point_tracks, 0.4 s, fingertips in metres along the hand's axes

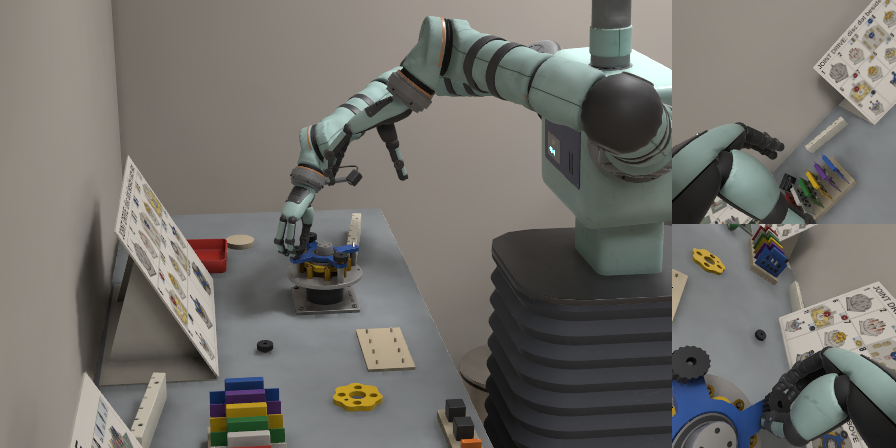R -72 46 2062, 0 94 35, -57 29 -77, 19, tips 14 24 104, 18 56 105, 3 56 104. L 42 -68 1532, -1 94 34, 99 -3 11, 81, tips 13 10 103, 18 -89 104, 3 -90 105. Base. Camera 859, 0 -94 -34
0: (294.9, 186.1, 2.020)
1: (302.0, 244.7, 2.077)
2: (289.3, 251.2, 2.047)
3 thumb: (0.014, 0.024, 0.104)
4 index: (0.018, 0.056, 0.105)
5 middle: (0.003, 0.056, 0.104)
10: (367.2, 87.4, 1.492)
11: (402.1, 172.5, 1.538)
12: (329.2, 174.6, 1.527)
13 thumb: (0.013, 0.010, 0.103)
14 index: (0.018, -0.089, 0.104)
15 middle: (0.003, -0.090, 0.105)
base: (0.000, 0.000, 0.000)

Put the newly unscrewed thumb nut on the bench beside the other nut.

0: (294.0, 185.7, 2.020)
1: (293.1, 245.3, 2.073)
2: (296.1, 250.3, 2.049)
3 thumb: (0.013, 0.031, 0.102)
4 index: (0.017, 0.049, 0.103)
5 middle: (0.004, 0.056, 0.104)
10: (367.0, 87.4, 1.492)
11: (401.9, 172.5, 1.538)
12: (329.1, 174.5, 1.527)
